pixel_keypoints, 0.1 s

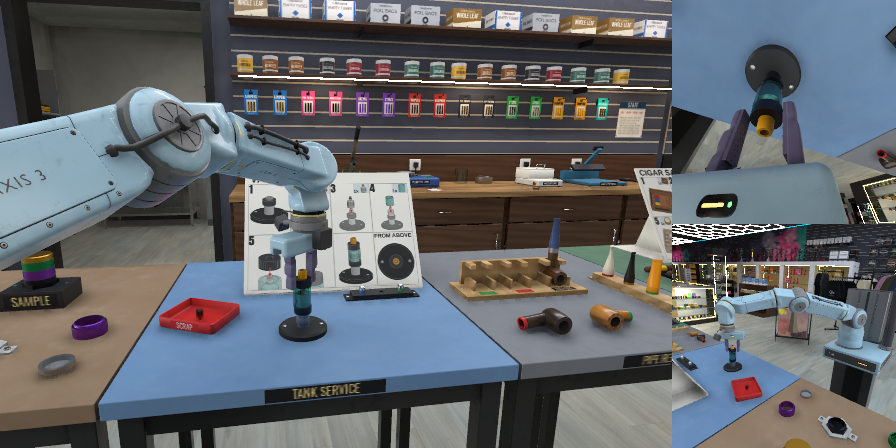R -50 96 746, -1 98 21, 62 -15 77, 40. Camera 348, 1 -98 -20

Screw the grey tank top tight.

R468480505464583497472568512
